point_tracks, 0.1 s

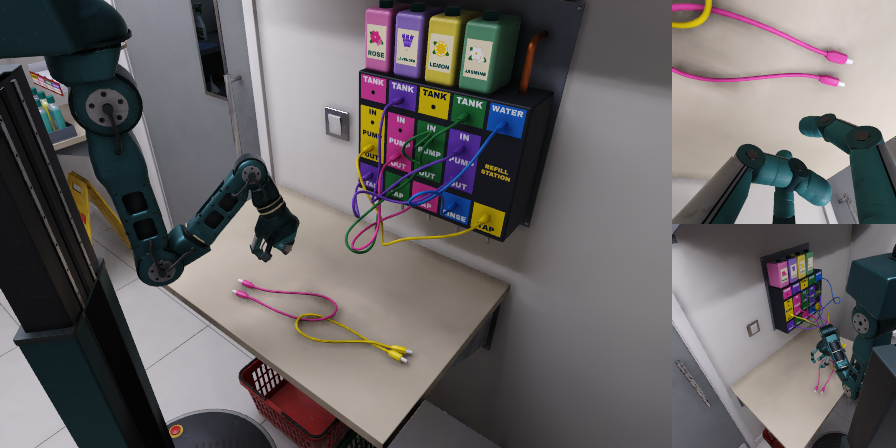R -138 69 1125, -7 60 80, -76 -55 34, 36, tips 0 29 106, 22 13 152, -22 12 152. Base. Camera 1713, -2 -83 -56
0: (276.1, 221.8, 1.030)
1: (285.9, 258.7, 1.116)
2: (269.0, 245.2, 1.135)
3: (0.000, 0.029, 0.106)
4: (0.022, 0.013, 0.152)
5: (-0.022, 0.012, 0.152)
base: (0.000, 0.000, 0.000)

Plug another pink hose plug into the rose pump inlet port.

0: (271.7, 245.5, 1.048)
1: (268.0, 278.8, 1.135)
2: (250.6, 263.3, 1.142)
4: (0.023, 0.013, 0.152)
